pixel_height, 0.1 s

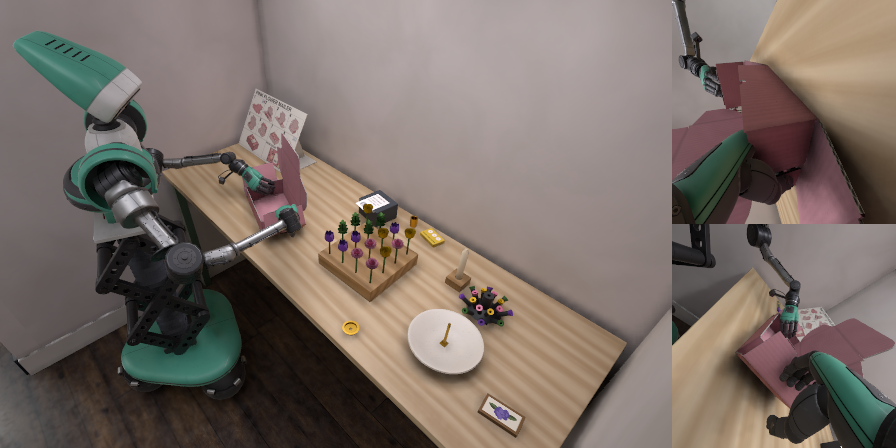R -177 928 1099, 14 92 35, -44 -26 86, 50, tips 15 14 125, 21 79 125, 4 79 125, -12 80 122, -28 82 110. L -296 997 1424, 69 66 31, -38 -4 93, 0, tips 12 -37 124, 23 -49 124, 3 -49 124, -12 -50 121, -27 -49 109. Base. Camera 1026, 0 64 77, 100 1 0

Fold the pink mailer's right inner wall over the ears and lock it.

R286221103501500501501t500500500i500500500m500501500r500500500l500500500 L269192019500500500501t506471487i497511495m501507497r501503499l500501500 B500500500
